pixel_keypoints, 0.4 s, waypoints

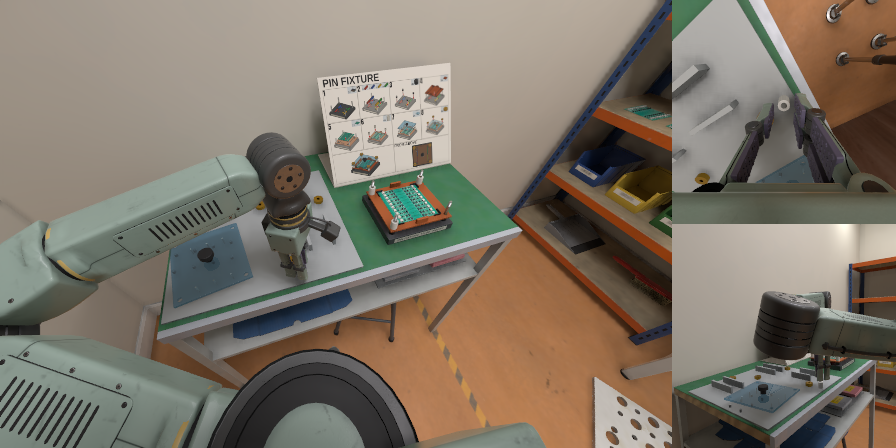R -77 84 523, 1 67 75, -24 73 -65, 26. Base. Camera 503, 0 -67 -74

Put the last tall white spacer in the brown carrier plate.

R457516543467555535460581537
